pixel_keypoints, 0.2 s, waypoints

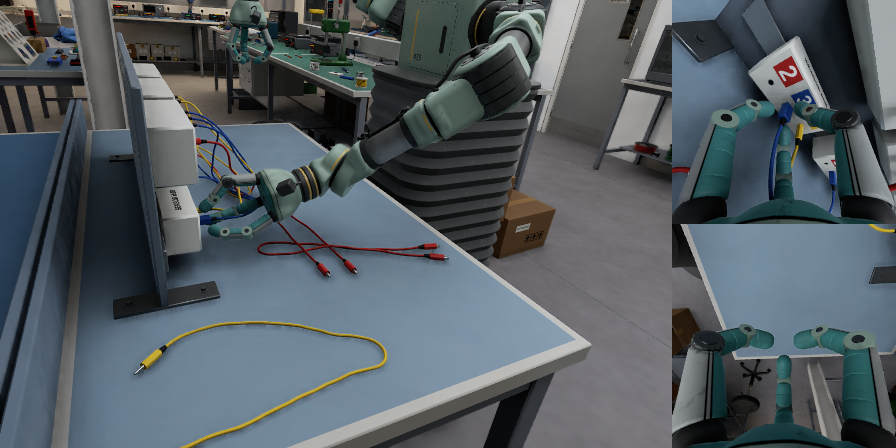R -233 -430 1137, -8 88 46, -99 -13 7, 26, tips 0 -21 132, 18 10 132, -18 11 133. L -201 -10 694, -89 36 -27, -17 -83 -53, 27, tips 0 21 147, 19 -11 147, -19 -11 147. Base. Camera 384, 8 -89 -46

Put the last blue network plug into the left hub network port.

R412185500422260500403258500t500500500i500500500m500500500 L449451506378468504387507508t500501499i500500500m499499500 B500500500
